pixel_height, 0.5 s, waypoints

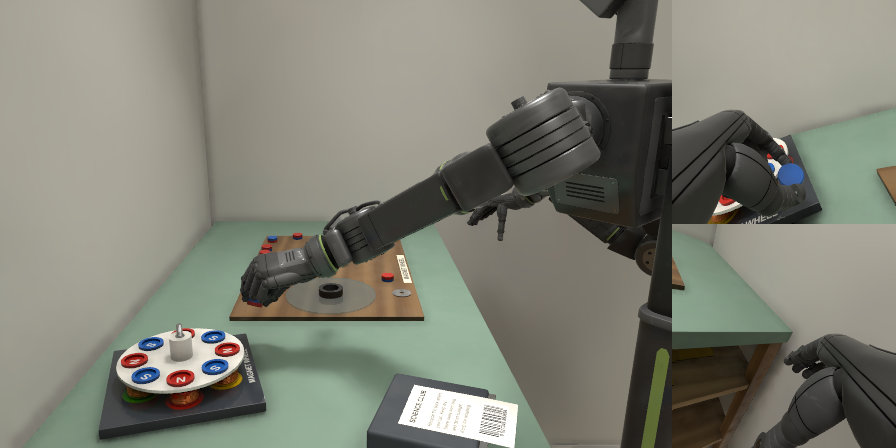R 388 417 1405, -35 93 -3, -58 -20 79, 81, tips 13 -10 103, 18 89 104, 3 90 105, -11 90 102, -24 88 86. L -127 348 807, -46 85 26, 87 37 33, 10, tips 12 -23 104, 13 -54 105, 5 -37 56, -9 -35 50, -18 -34 46. Base. Camera 430, 0 27 96, 100 1 0

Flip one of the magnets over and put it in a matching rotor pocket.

R485228014 L232317090535466488490t501490498i501510498m500499497r500499497l500499498 B500500500
